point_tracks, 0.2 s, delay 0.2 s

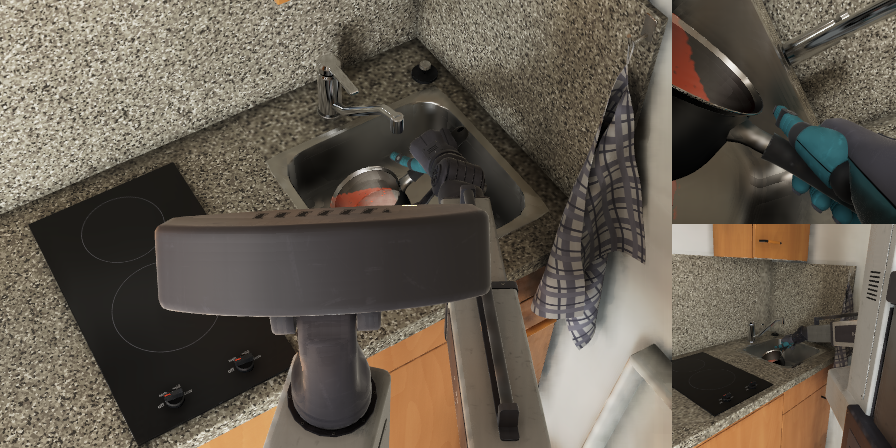R 183 -107 1884, 26 21 94, -51 -79 33, 0, tips 64 97 79, 21 35 73, 5 31 67, -11 28 62, -27 33 64. Camera 1541, -3 -61 -79
0: (421.6, 147.3, 1.771)
1: (436.4, 169.8, 1.881)
2: (430.6, 161.4, 1.887)
3: (0.064, 0.097, 0.079)
4: (0.021, 0.035, 0.073)
5: (0.005, 0.031, 0.067)
6: (-0.011, 0.028, 0.062)
7: (-0.027, 0.033, 0.064)

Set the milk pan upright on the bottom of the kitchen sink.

0: (421.9, 152.5, 1.823)
1: (419.5, 181.0, 1.934)
2: (414.0, 172.6, 1.940)
3: (0.064, 0.095, 0.080)
4: (0.021, 0.035, 0.068)
5: (0.005, 0.032, 0.062)
6: (-0.011, 0.029, 0.057)
7: (-0.027, 0.034, 0.062)
